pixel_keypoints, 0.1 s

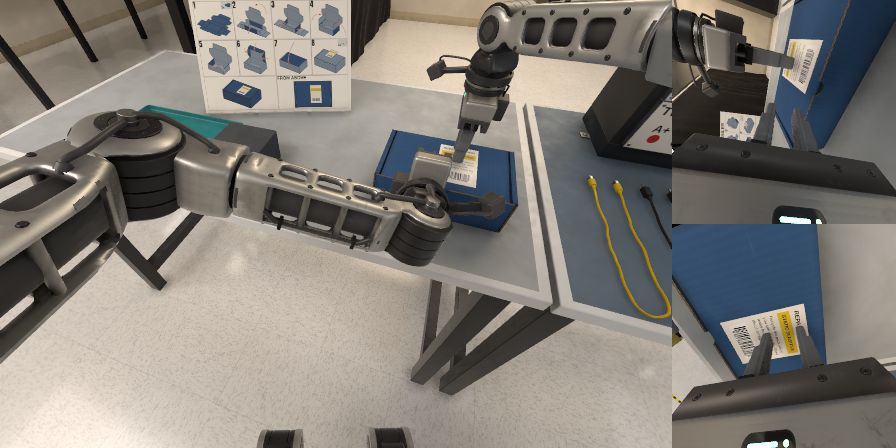R 246 -147 572, 0 65 76, 34 -72 61, 34. L 155 -91 490, 32 -48 82, -11 84 53, 23. Base. Head -1 50. Camera 436, 0 -65 -76

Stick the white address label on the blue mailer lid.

R644313473619416476622391477 L555409472559422497567374505 B500500500 E500500
